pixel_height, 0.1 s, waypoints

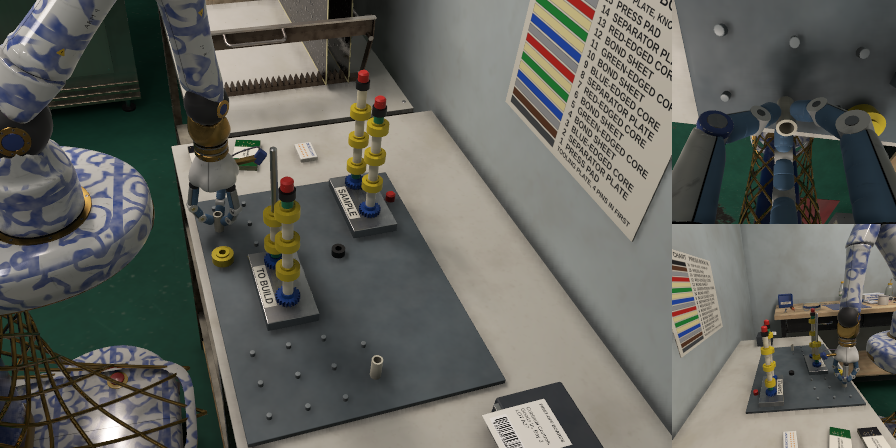R -189 866 973, 0 100 0, -8 0 -100, 12, tips 0 -12 146, 13 7 146, -14 8 146. Base. Camera 913, 3 67 74, 100 -4 0

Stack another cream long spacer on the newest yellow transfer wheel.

R218197095499500501488t500509495i487492493m512493494 B500501500
